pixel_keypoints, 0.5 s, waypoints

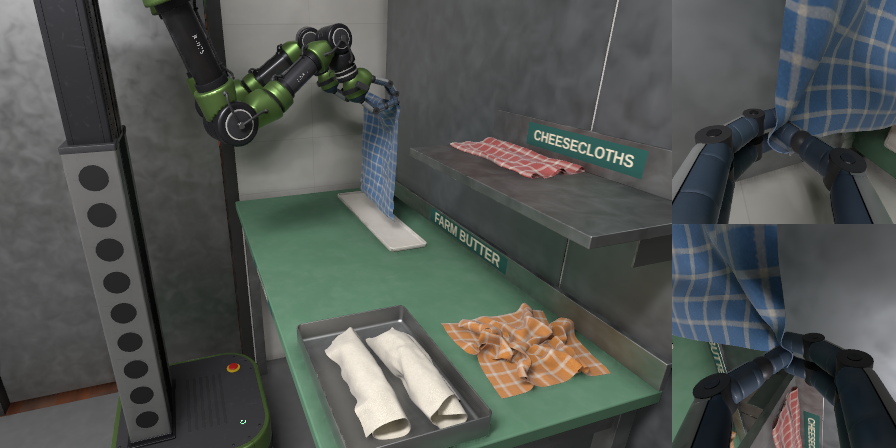R 156 -337 1266, 86 29 42, 41 -89 -22, 0, tips 0 -3 141, 12 6 145, -12 6 144. L 82 -424 1478, 86 29 42, -40 89 22, 0, tips 0 0 144, 12 -6 146, -12 -7 146. Base. Camera 1393, -1 -92 -39

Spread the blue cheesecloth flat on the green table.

R519291500553323500556312500t500511494i500489495m500489495 L492280500t500483490i500515493m500515493 B500501500
